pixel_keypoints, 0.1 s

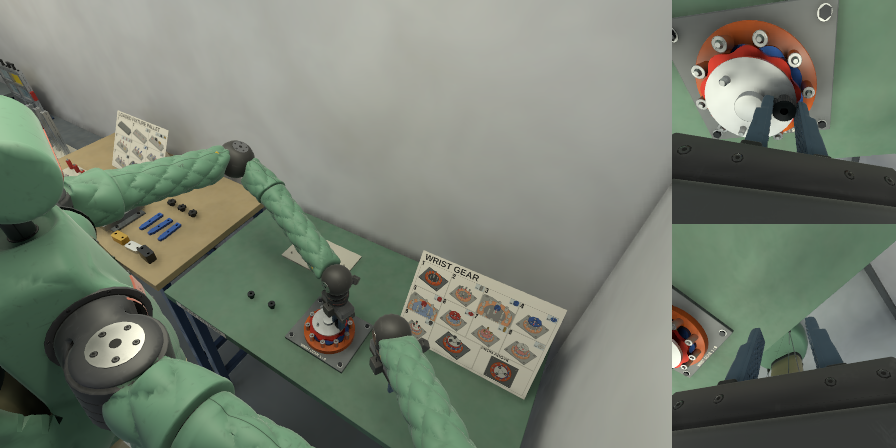R 130 400 1010, 2 74 67, 41 60 -68, 48. L 8 313 1241, 3 74 67, 59 53 -61, 25. Base. Camera 1159, -3 -74 -67

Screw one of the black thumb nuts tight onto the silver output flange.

R552692500542711500555745500 L502610500503648505501641495 B500500500
